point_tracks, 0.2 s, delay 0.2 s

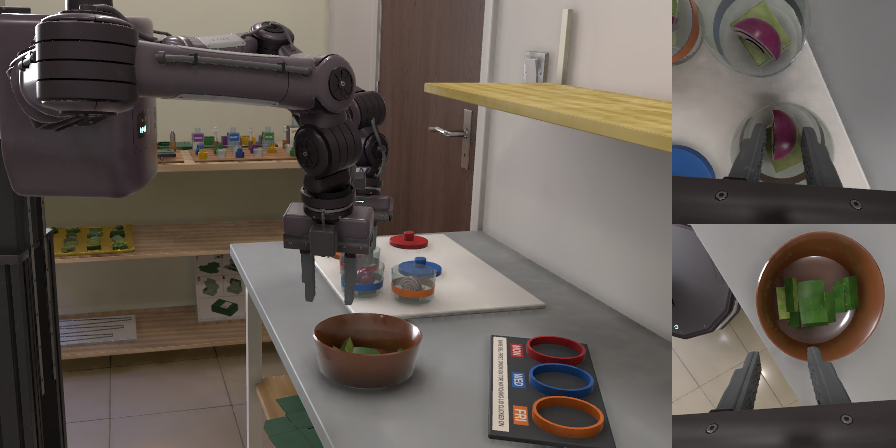R -8 92 1050, 1 90 43, 98 7 -16, 42. L 44 64 1507, -8 100 0, -97 -8 25, 31. Base. Camera 490, 2 -97 -25
0: (327.5, 210.1, 0.999)
1: (306.1, 289.5, 1.055)
2: (351.5, 293.3, 1.045)
10: (362.8, 194.3, 1.507)
11: (344.7, 255.0, 1.513)
12: (370.5, 257.5, 1.500)
base: (0.000, 0.000, 0.000)

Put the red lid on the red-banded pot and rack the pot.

0: (340.6, 202.9, 1.030)
1: (325.7, 279.7, 1.090)
2: (365.6, 283.1, 1.075)
10: (363.2, 182.6, 1.501)
11: (345.0, 243.7, 1.507)
12: (371.0, 246.0, 1.494)
